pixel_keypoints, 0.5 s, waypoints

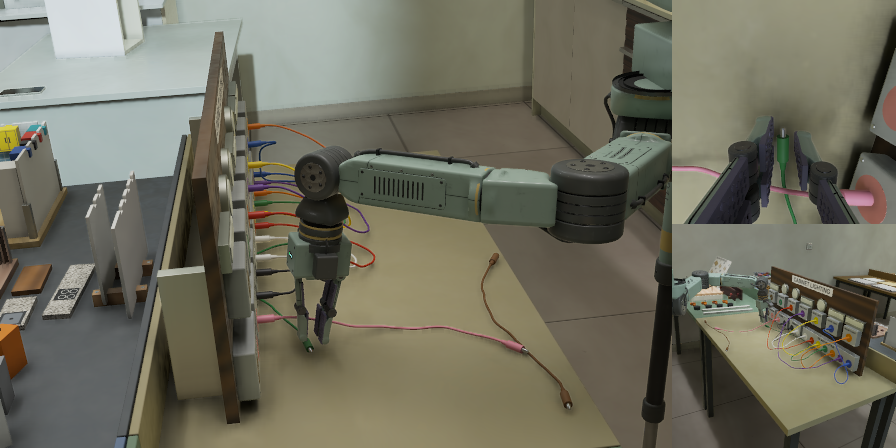R -36 157 1317, -9 94 34, -96 2 -29, 17. Base. Camera 723, -7 -91 -41

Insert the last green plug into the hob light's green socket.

R481565510486671509463673509 B500500500
